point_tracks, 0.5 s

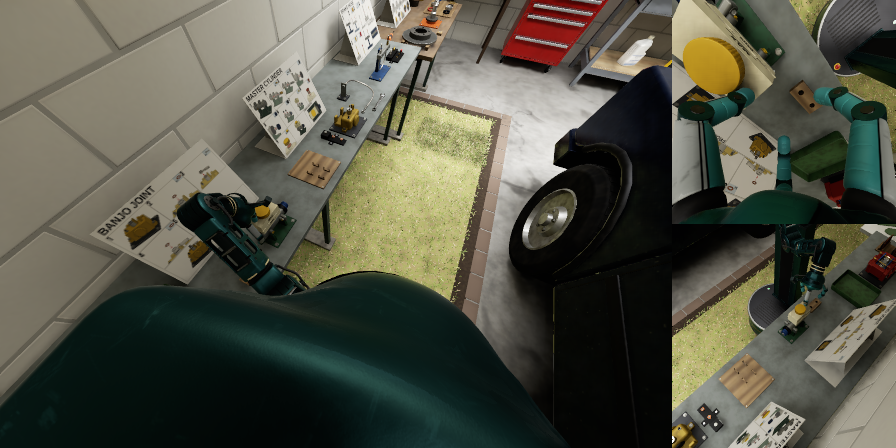R -272 25 704, 0 48 88, -14 87 -48, 79, tips 0 -47 153, 41 24 153, -42 24 152. Base. Camera 802, 0 -49 -87
0: (233.1, 210.9, 0.599)
1: (253.3, 217.6, 0.727)
2: (243.2, 245.5, 0.680)
3: (0.000, -0.047, 0.153)
4: (0.041, 0.024, 0.153)
5: (-0.042, 0.024, 0.152)
base: (0.000, 0.000, 0.000)

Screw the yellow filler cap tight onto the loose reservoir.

0: (243.0, 194.0, 0.626)
1: (260.8, 203.4, 0.755)
2: (251.4, 229.5, 0.707)
3: (0.000, -0.048, 0.153)
base: (0.000, 0.000, 0.001)
